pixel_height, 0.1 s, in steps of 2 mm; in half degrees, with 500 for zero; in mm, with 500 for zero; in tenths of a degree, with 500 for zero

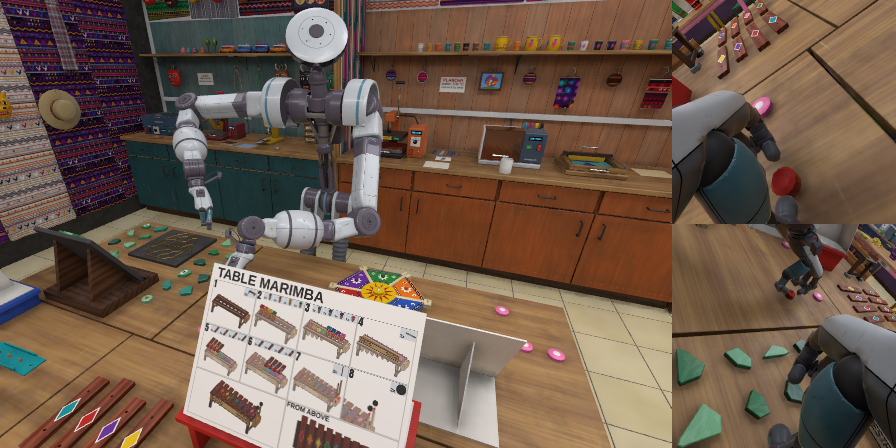R -538 620 1290, -1 100 0, 37 0 -93, 31, tips 24 22 136, 24 94 137, 9 54 93. L -343 723 926, 2 100 0, 35 -1 94, 26, tips 24 -26 133, 25 -91 135, 8 -54 93. Base. Camera 1536, 0 43 90, 100 -1 0

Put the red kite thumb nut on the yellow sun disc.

R208225458500500500499t500500500i500499499m500500500 L233300403500500500501t500500500i500501500m500499500 B500500500
